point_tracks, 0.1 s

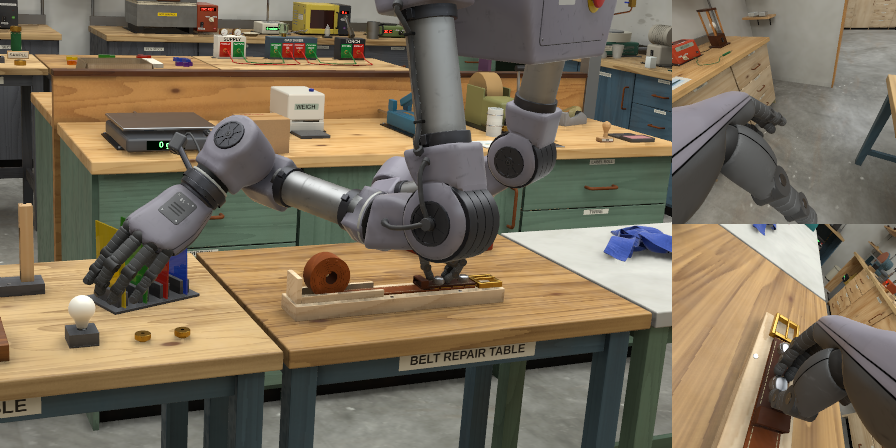R 203 100 2083, -6 96 27, 98 0 21, 18, tips 15 31 124, 22 63 125, 5 65 126, -12 42 60, -27 38 54. L -279 62 1388, -48 76 43, 44 -21 87, 96, tips 15 12 123, 26 -105 124, 5 -106 125, -16 -106 122, -40 -102 103. Base. Camera 682, 6 -96 -26
0: (441.8, 214.9, 2.051)
1: (427.8, 273.1, 2.079)
2: (445.9, 272.9, 2.087)
3: (0.015, 0.031, 0.124)
4: (0.022, 0.063, 0.125)
5: (0.005, 0.065, 0.126)
6: (-0.012, 0.042, 0.060)
7: (-0.027, 0.038, 0.054)
10: (161.7, 199.7, 1.336)
11: (150.4, 259.3, 1.438)
12: (96.0, 280.8, 1.337)
13: (0.015, 0.012, 0.123)
14: (0.026, -0.105, 0.124)
15: (0.005, -0.106, 0.125)
16: (-0.016, -0.106, 0.122)
17: (-0.040, -0.102, 0.103)
base: (0.000, 0.000, 0.000)

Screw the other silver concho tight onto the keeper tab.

0: (441.6, 215.5, 2.051)
1: (426.7, 273.8, 2.078)
2: (446.4, 273.6, 2.087)
3: (0.015, 0.029, 0.124)
4: (0.022, 0.065, 0.125)
5: (0.005, 0.067, 0.126)
6: (-0.012, 0.042, 0.061)
7: (-0.027, 0.039, 0.054)
10: (161.6, 199.7, 1.336)
11: (150.3, 259.3, 1.438)
12: (95.9, 280.8, 1.337)
